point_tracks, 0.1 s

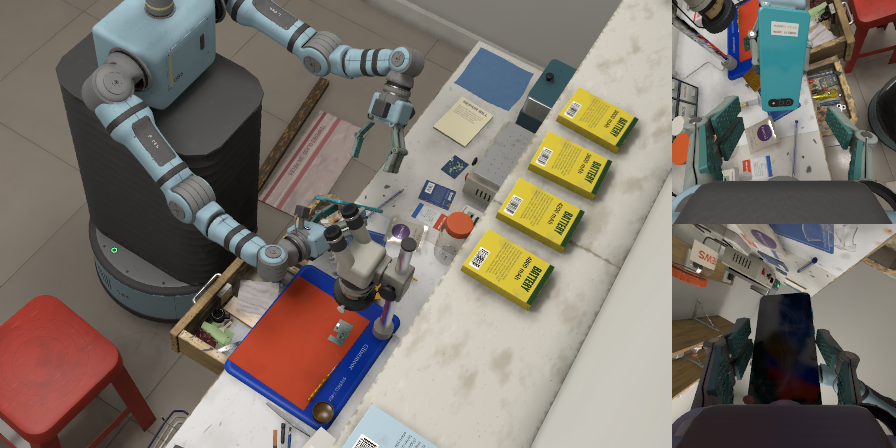R 23 -24 1987, 68 -46 58, -72 -27 64, 75. L 84 -143 1998, -32 93 19, -74 -36 57, 95. Camera 1739, 10 -56 -83
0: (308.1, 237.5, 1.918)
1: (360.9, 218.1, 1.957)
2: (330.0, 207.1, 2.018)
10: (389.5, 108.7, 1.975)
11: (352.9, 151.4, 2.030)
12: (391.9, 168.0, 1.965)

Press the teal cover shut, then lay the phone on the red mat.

0: (306.6, 238.8, 1.892)
1: (355.6, 216.6, 1.944)
2: (327.4, 217.6, 2.002)
10: (395.7, 99.1, 1.984)
11: (358.8, 141.6, 2.039)
12: (397.9, 158.1, 1.974)
